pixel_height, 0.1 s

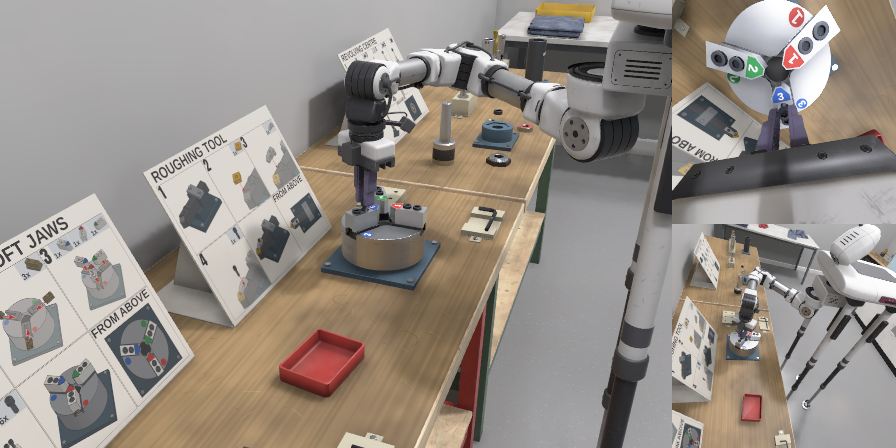R 50 538 1233, -1 100 0, 60 0 -80, 13. Base. Camera 688, 0 43 90, 100 1 0

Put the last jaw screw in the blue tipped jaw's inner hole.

R364200143500500500487 B500500500
